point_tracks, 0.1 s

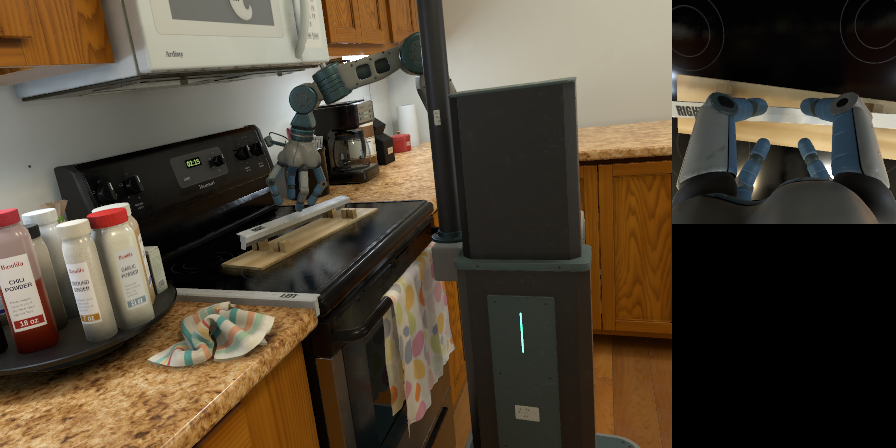R -106 -64 1417, -12 93 36, 95 0 32, 66, tips 0 -42 158, 42 0 158, 0 43 158, -42 0 158. Base. Camera 1297, -14 -96 -24
0: (298.9, 153.5, 1.374)
1: (278.2, 198.0, 1.403)
2: (310.2, 198.5, 1.430)
3: (0.000, -0.042, 0.158)
4: (0.042, 0.000, 0.158)
5: (0.000, 0.043, 0.158)
6: (-0.042, 0.000, 0.158)
base: (0.000, 0.000, 0.000)

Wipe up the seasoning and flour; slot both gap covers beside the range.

0: (299.5, 154.6, 1.368)
1: (277.3, 198.3, 1.400)
2: (310.0, 199.9, 1.425)
3: (0.000, -0.043, 0.158)
4: (0.043, 0.000, 0.157)
6: (-0.043, 0.000, 0.158)
